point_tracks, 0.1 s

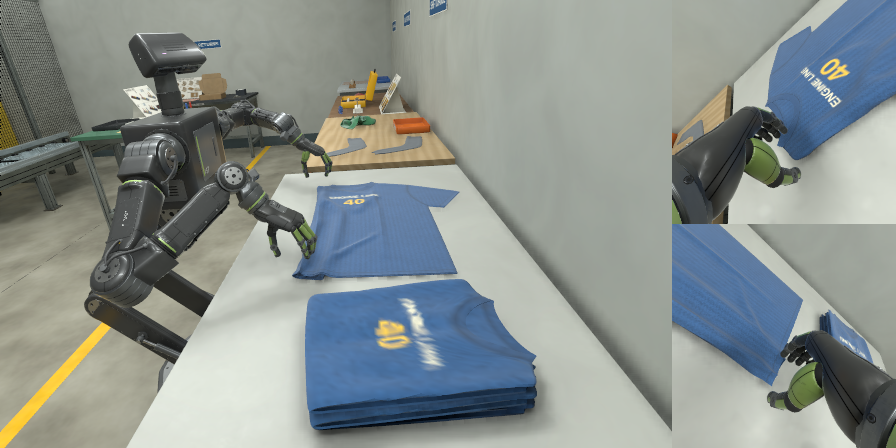R -103 64 925, 10 91 41, 99 -7 -9, 59, tips 15 10 124, 21 84 125, 4 83 125, -13 84 121, -28 87 110. L -74 -194 1486, 10 90 42, -99 7 8, 59, tips 15 -10 125, 21 -83 125, 4 -84 126, -13 -84 121, -27 -86 109. Base. Camera 503, -8 -91 -41
0: (284.0, 203.1, 0.876)
1: (275.6, 250.8, 0.929)
2: (308.1, 248.6, 0.922)
3: (0.015, 0.010, 0.124)
4: (0.021, 0.084, 0.125)
5: (0.004, 0.083, 0.125)
6: (-0.013, 0.084, 0.121)
7: (-0.028, 0.087, 0.110)
10: (311.9, 141.4, 1.436)
11: (305.6, 173.3, 1.489)
12: (325.9, 171.7, 1.483)
13: (0.015, -0.010, 0.125)
14: (0.021, -0.083, 0.125)
15: (0.004, -0.084, 0.126)
16: (-0.013, -0.084, 0.121)
17: (-0.027, -0.086, 0.109)
base: (0.000, 0.000, 0.000)

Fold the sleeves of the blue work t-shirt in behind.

0: (285.5, 199.5, 0.872)
1: (276.0, 247.4, 0.925)
2: (309.1, 245.7, 0.918)
6: (-0.013, 0.085, 0.121)
10: (313.2, 139.1, 1.432)
11: (305.9, 171.0, 1.485)
12: (326.6, 169.8, 1.480)
13: (0.015, -0.009, 0.125)
16: (-0.013, -0.084, 0.122)
